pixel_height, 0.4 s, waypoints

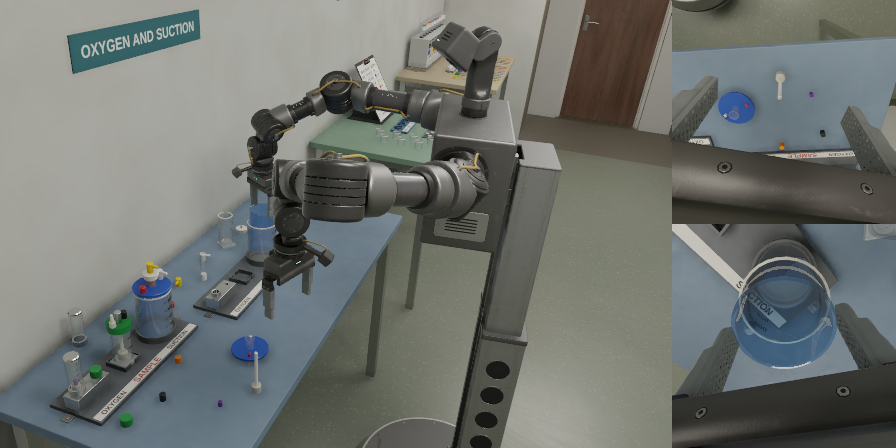R -191 847 1736, 0 100 0, -63 0 78, 87. L -62 746 1075, 0 100 0, -61 0 -80, 110. Base. Camera 1052, 3 46 89, 100 -6 0

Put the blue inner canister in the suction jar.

R261216170500500499498 L288299307500501500500 B500500500
